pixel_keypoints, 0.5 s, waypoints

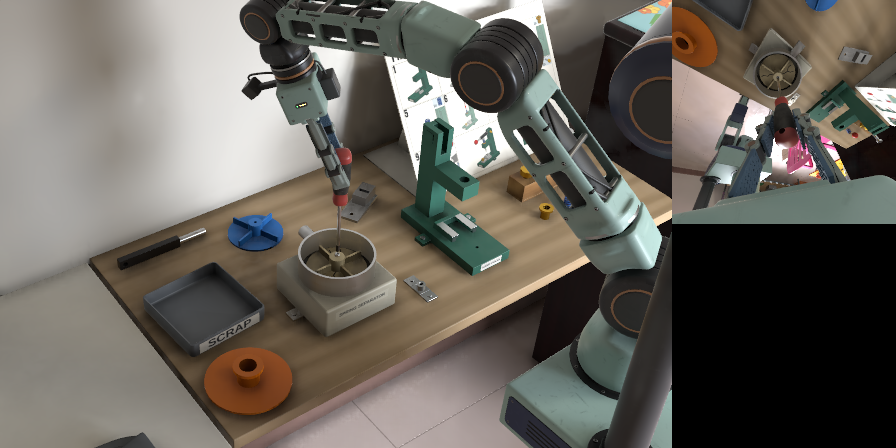R 3 -88 1543, 34 75 57, 3 -62 79, 32. Base. Camera 1949, 3 -78 -63

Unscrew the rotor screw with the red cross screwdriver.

R483310515499420511507411493 B500500500
